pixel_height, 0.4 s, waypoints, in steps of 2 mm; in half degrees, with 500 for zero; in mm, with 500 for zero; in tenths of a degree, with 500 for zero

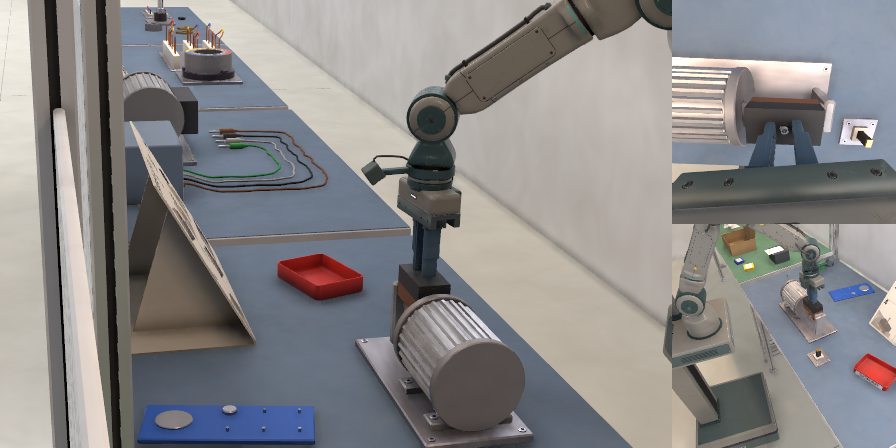R 144 557 1529, -1 100 0, -37 0 93, 19. Base. Camera 1570, 1 31 95, 100 -3 0

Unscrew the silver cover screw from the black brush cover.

R424264506500500500481 B500500500
